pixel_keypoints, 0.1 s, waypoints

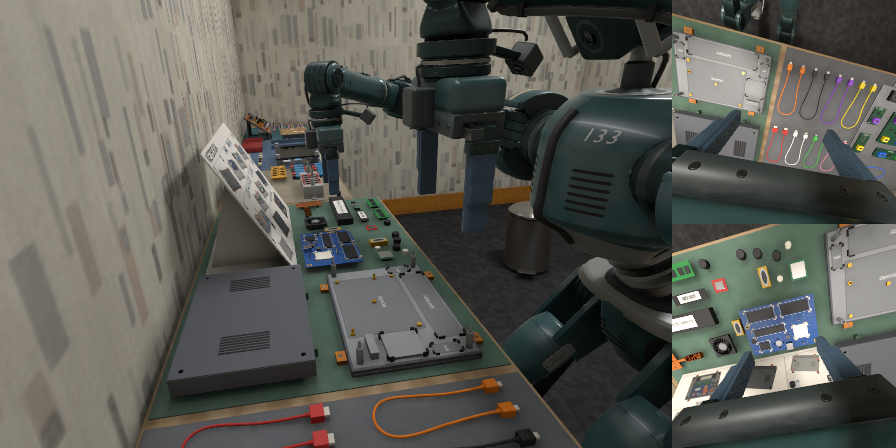R -11 -87 871, 6 93 37, 15 36 -92, 82. L 116 -26 429, 5 93 37, 15 36 -92, 110. Base. Camera 407, -5 -93 -37

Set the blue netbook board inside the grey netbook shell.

R467397516471474490472486543 L616280500 B500500500
